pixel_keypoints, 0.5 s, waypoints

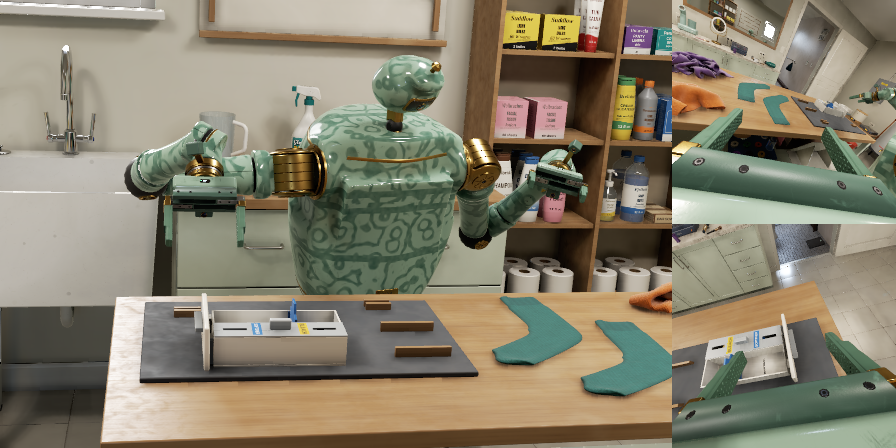R -225 24 1661, 8 81 -58, -99 -1 -16, 110. L 515 -79 2253, -22 31 -93, -95 -28 13, 110. Base. Camera 652, 5 -97 -26

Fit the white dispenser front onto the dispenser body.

R369433502407514502331514502 L719428500 B500500500
